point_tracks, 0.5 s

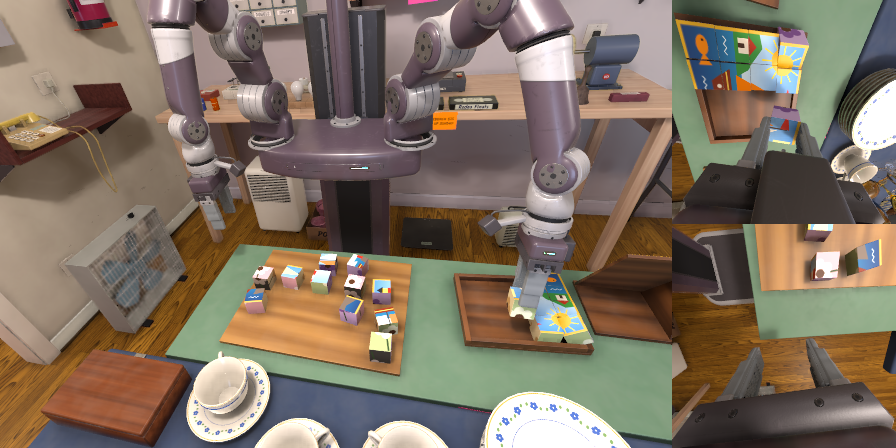R -276 -19 832, 14 81 57, -10 59 -80, 60. L 338 122 602, 1 90 43, -25 42 -87, 38. Base. Camera 1357, -9 -80 -59
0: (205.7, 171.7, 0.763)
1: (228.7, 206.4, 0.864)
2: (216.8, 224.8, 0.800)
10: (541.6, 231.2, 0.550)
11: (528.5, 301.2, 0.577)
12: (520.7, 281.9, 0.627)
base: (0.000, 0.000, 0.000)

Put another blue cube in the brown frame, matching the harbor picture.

0: (200.4, 171.7, 0.771)
1: (221.9, 205.6, 0.874)
2: (209.7, 224.1, 0.811)
10: (544.9, 238.5, 0.554)
11: (536.0, 306.6, 0.582)
12: (526.3, 290.0, 0.625)
